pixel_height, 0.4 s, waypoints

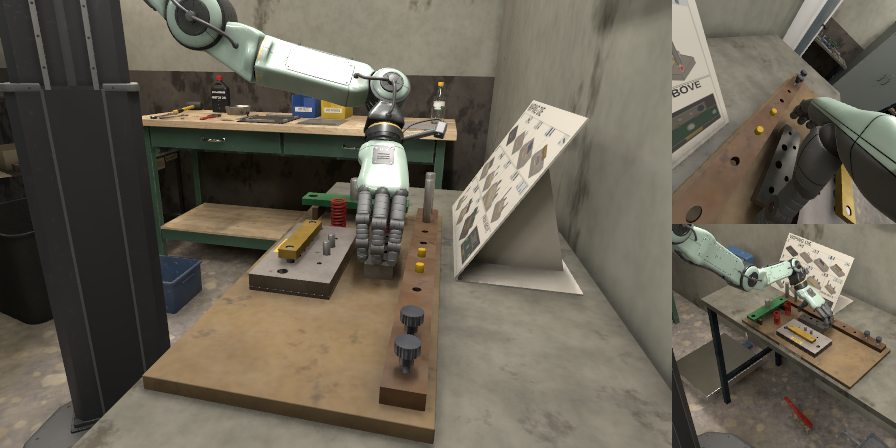R 92 268 685, 0 100 0, -15 0 -99, 115, tips 18 -33 136, 27 145 135, 5 146 136, -16 146 132. Base. Camera 321, 0 33 94, 100 -2 0

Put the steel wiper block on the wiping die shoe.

R386252032t501505503i500495504m500495504r500495504 B500500500
